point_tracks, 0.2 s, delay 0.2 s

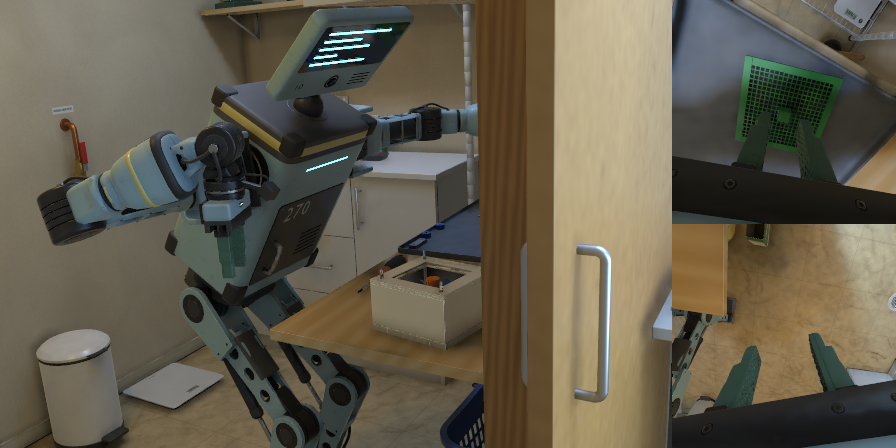R -174 70 1227, 7 96 26, -18 27 -95, 50. L 586 -116 2193, 6 96 26, 95 3 -32, 28. Base. Camera 542, -7 -96 -26
0: (225.4, 195.9, 1.196)
1: (239.5, 257.7, 1.260)
2: (226.7, 270.9, 1.194)
10: (526.9, 146.1, 2.161)
11: (534.7, 185.1, 2.185)
12: (518.6, 184.9, 2.200)
base: (0.000, 0.000, 0.000)

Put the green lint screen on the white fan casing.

0: (225.5, 195.8, 1.196)
1: (239.7, 257.6, 1.260)
2: (226.8, 270.9, 1.194)
10: (526.9, 154.0, 2.169)
11: (534.7, 192.7, 2.192)
12: (518.7, 192.6, 2.208)
